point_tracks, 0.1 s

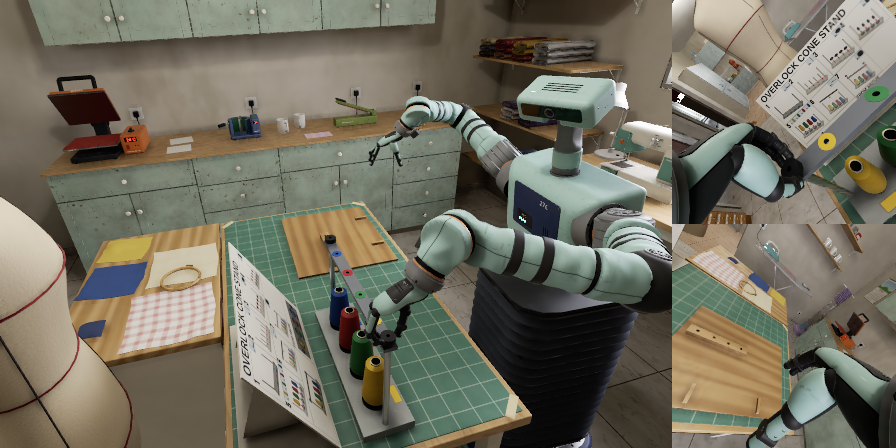R 171 -209 1332, 4 87 48, -97 -8 23, 81, tips 13 -10 103, 18 89 104, 3 90 105. L 90 189 662, 5 88 48, 94 -20 27, 21, tips 13 -22 104, 19 -56 105, 5 -56 105. Base. Camera 1607, -4 -88 -48
0: (385.6, 127.5, 1.274)
1: (399.7, 162.8, 1.321)
2: (370.4, 161.6, 1.344)
3: (0.013, -0.010, 0.103)
4: (0.018, 0.089, 0.104)
5: (0.003, 0.090, 0.105)
10: (388.8, 276.7, 0.605)
11: (398.5, 330.4, 0.668)
12: (376.6, 337.1, 0.656)
13: (0.013, -0.022, 0.104)
14: (0.019, -0.056, 0.105)
15: (0.005, -0.056, 0.105)
base: (0.000, 0.000, 0.000)

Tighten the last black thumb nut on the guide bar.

0: (385.5, 127.6, 1.274)
1: (399.6, 162.9, 1.320)
2: (370.3, 161.6, 1.343)
10: (389.2, 277.5, 0.604)
11: (395.6, 334.8, 0.660)
12: (379.8, 333.7, 0.664)
13: (0.013, -0.032, 0.102)
14: (0.019, -0.052, 0.104)
15: (0.005, -0.052, 0.103)
